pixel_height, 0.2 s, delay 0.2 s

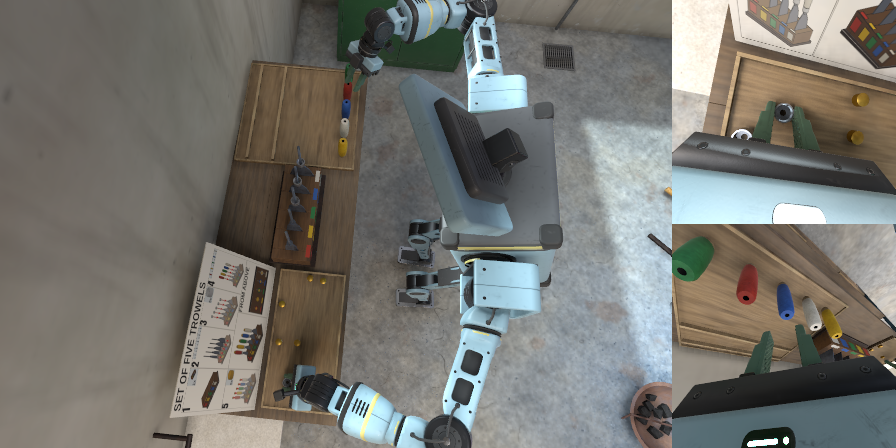R 79 1104 840, -32 91 -27, 64 0 -77, 32. L -113 1256 -81, -50 87 6, 10 -1 99, 25. Base. Camera 1282, 2 95 31, 100 -2 0

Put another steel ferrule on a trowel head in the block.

R352083178 L286381056500500500475 B500500500
